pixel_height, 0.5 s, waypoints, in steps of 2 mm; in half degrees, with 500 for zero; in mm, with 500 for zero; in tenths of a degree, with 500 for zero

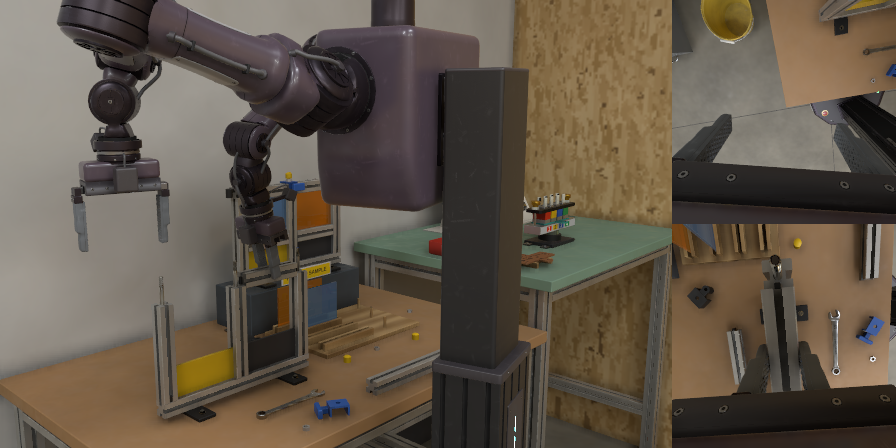R -142 381 1479, 15 98 13, 71 -1 -71, 29. L -327 228 1089, 1 100 0, 87 0 50, 110. Base. Camera 1344, 0 19 98, 100 1 0

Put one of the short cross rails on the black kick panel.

R269303445501500500471 L123238558 B500500500
